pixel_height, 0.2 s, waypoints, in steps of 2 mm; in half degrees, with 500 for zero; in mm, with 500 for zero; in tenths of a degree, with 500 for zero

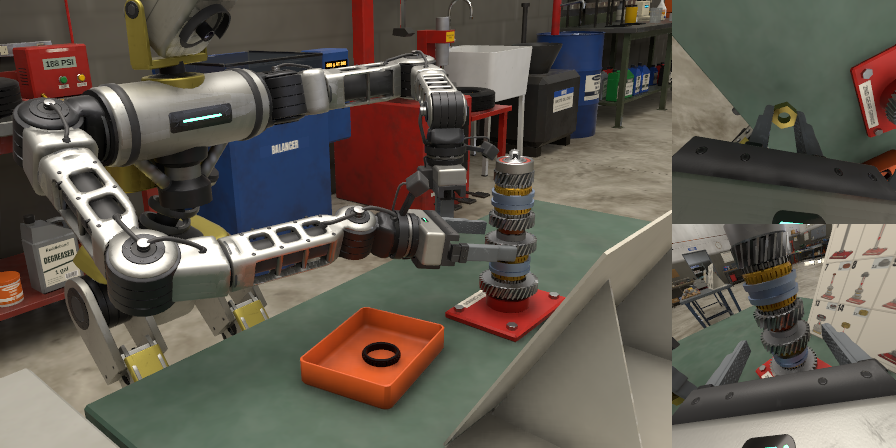R 215 338 879, 98 15 16, 16 0 -99, 100. L 176 386 1067, 0 100 -1, 7 -1 -100, 29. Base. Camera 1217, -1 33 94, 100 4 0

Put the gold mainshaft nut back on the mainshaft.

R476236443500501500500 L441202439499481501490 B500500500
